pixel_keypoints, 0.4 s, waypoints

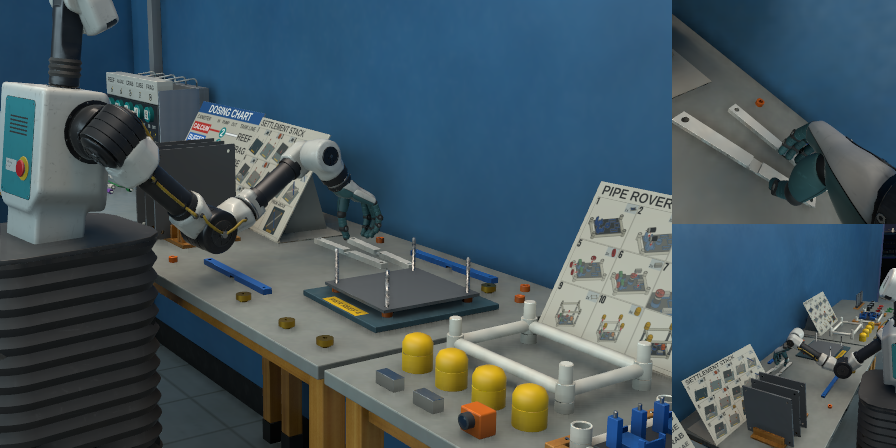R 47 21 2409, 0 98 22, 84 -12 52, 36, tips 15 21 125, 21 72 126, 4 72 125, -13 73 121, -27 75 109. Base. Camera 615, 0 -98 -22

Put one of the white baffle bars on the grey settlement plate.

R519467504509544504528538504t500500500m500500500l500500500 B500500500
